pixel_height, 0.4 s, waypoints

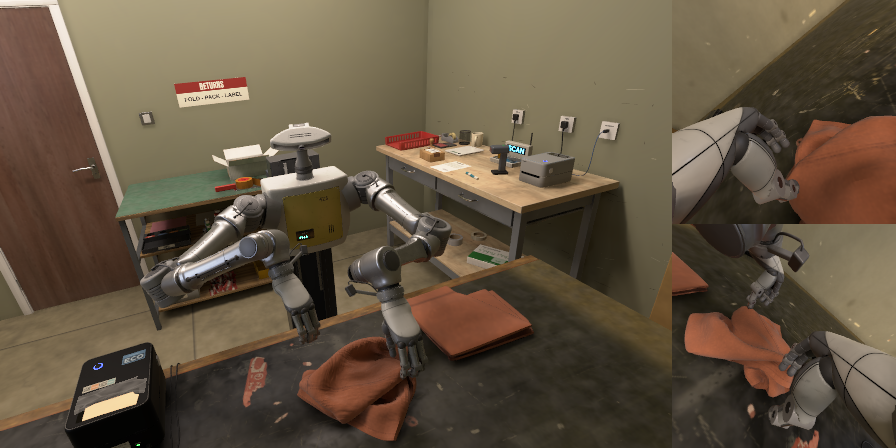R -129 638 754, 0 100 0, 52 0 -86, 55, tips 13 15 134, 25 86 135, 6 86 135, -11 87 131. L 97 670 653, 0 100 0, -37 0 93, 51, tips 13 -18 134, 25 -84 135, 6 -85 135, -11 -86 131. Base. Camera 768, -3 42 91, 100 8 0

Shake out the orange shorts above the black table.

R304327129t500501500i500499500m500500500 L397371067500493500501t500501500i500501500m500500500r500500500
